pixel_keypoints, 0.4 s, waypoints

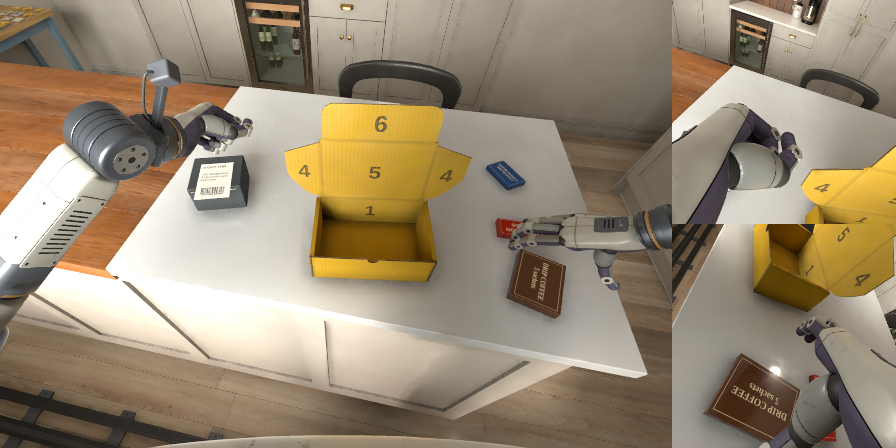R 405 79 584, -1 62 79, -87 -39 30, 96, tips 18 -36 107, 21 130 107, 4 130 108, -13 130 105, -31 124 85. L -148 -146 561, 73 20 65, 31 75 -58, 0, tips 34 -64 103, 21 -42 63, 5 -40 64, -10 -38 59, -22 -37 54. Base. Head 0 52. Camera 592, 0 -62 -79

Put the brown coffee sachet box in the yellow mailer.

R752512536745588532680550529t497510507i500493507m500490509r500491508l502492509 L344331500t500499500i500500500m500500499r500500500l500500500 B500500500
